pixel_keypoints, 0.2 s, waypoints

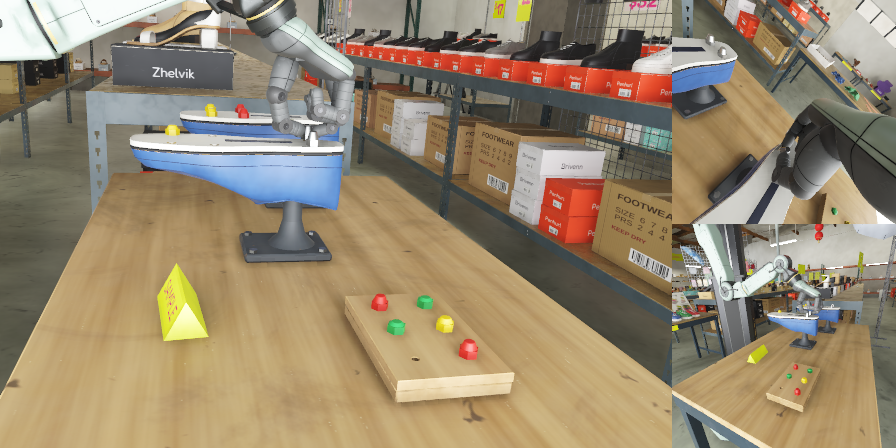R -38 -118 861, -7 96 29, 88 -8 46, 2, tips 23 40 128, 24 71 131, 8 52 85, -13 48 76. Base. Camera 297, 6 -96 -29

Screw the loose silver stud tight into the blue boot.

R475240499464372506476374493t500507498i501490496m500501494r500501496 B500500500
